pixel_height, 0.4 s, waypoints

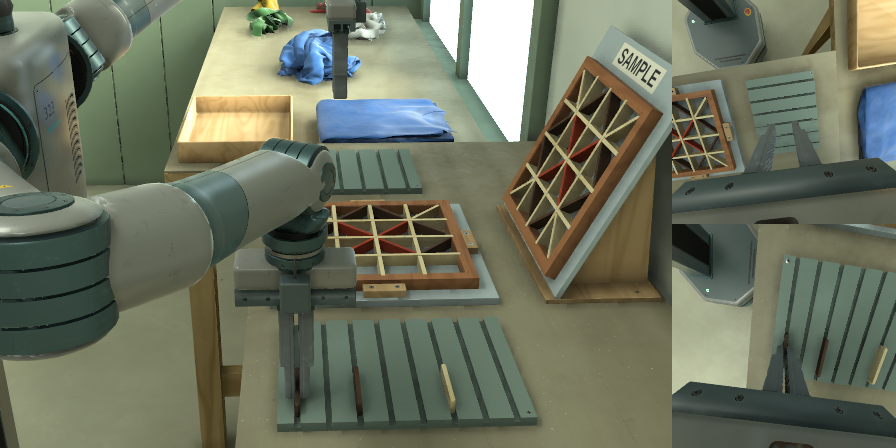R -42 588 801, 0 100 0, 100 0 4, 5. L 9 446 1500, 0 100 0, -4 0 100, 30. Camera 602, 0 43 90, 100 0 0

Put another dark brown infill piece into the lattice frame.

R297365037500500500495 L339088156500500501500
